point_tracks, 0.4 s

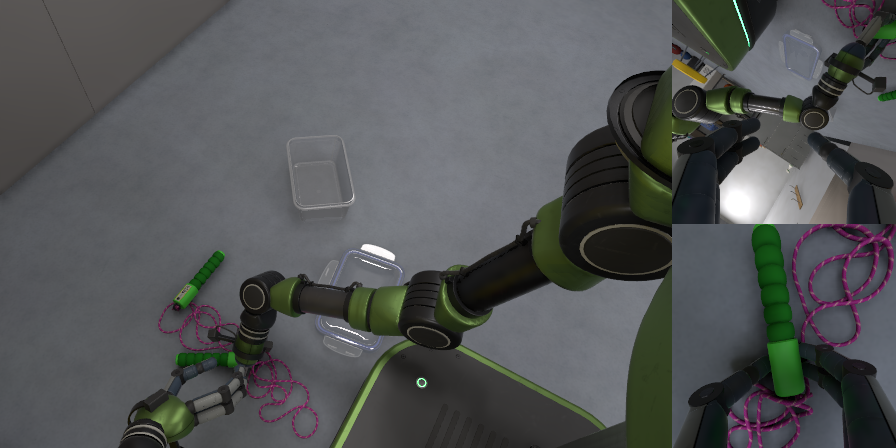R -215 303 1126, -32 49 81, 5 -84 54, 26, tips 0 -20 144, 12 22 147, -12 24 145. L -180 236 805, 58 -37 73, -81 -14 58, 51, tips 0 35 146, 12 -34 147, -12 -34 147. Camera 1145, 7 -54 -84
0: (248.6, 342.3, 1.029)
1: (237.0, 368.9, 1.113)
2: (240.2, 348.6, 1.138)
3: (0.000, -0.020, 0.144)
4: (0.012, 0.022, 0.147)
5: (-0.012, 0.024, 0.145)
10: (159.3, 420.0, 0.718)
11: (207.3, 364.2, 0.826)
12: (237.6, 378.0, 0.784)
13: (0.000, 0.035, 0.146)
14: (0.012, -0.034, 0.147)
15: (-0.012, -0.034, 0.147)

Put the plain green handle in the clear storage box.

0: (249.6, 330.3, 0.976)
1: (235.2, 354.5, 1.064)
2: (237.0, 340.1, 1.080)
3: (0.000, 0.002, 0.134)
4: (0.012, 0.001, 0.139)
5: (-0.012, 0.005, 0.140)
10: (159.4, 420.0, 0.718)
11: (207.3, 364.2, 0.826)
12: (237.7, 378.0, 0.785)
13: (0.000, 0.035, 0.145)
